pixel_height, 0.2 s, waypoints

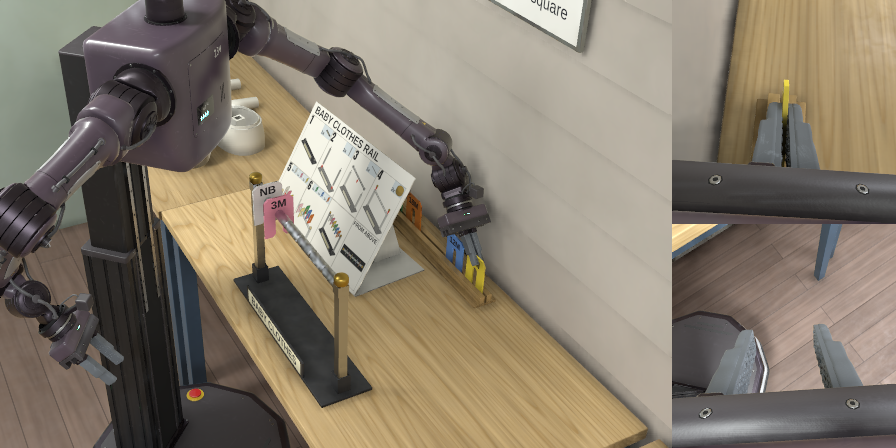R -419 1253 1355, 64 77 -4, -6 0 -100, 46. L 331 1329 1806, 30 72 -62, -90 0 -44, 3. Base. Camera 1430, 0 56 83, 100 0 0

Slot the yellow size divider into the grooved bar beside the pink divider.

R111367177500500500500 L475246139501505500497 B500500500
